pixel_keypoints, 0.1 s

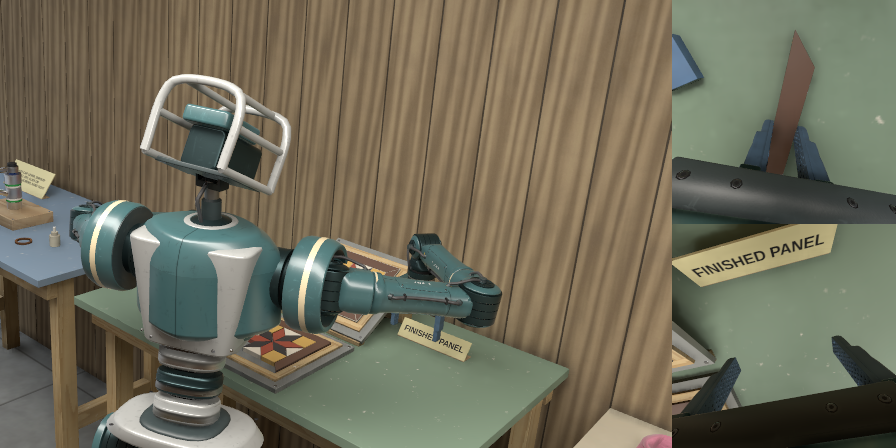R 191 249 1891, -8 94 32, 78 26 -57, 110. L -388 194 2146, -8 95 32, -78 -26 57, 26. Base. Camera 923, 8 -94 -32

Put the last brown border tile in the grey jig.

R583584500 L360534494355593493364599495
